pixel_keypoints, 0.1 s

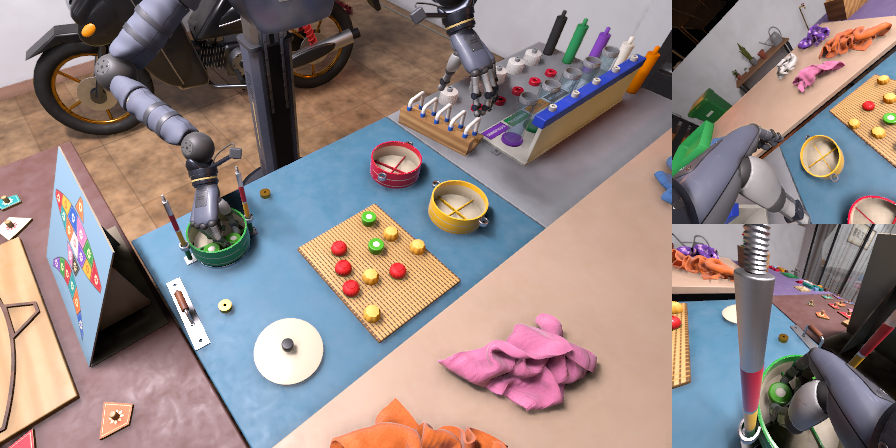R -247 34 990, 39 69 60, -21 71 -67, 17, tips 15 24 124, 15 68 125, 7 44 67, -10 42 59, -22 40 53. L 278 -281 929, -1 65 76, -56 -63 53, 96, tips 15 12 123, 21 -106 124, 4 -106 125, -13 -107 122, -28 -104 102. Base. Camera 818, 1 -65 -76

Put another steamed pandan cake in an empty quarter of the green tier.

R367465500398514495394525505t501505499i501495499r500499501l500500500 L640232503608292503645329503 B500500500
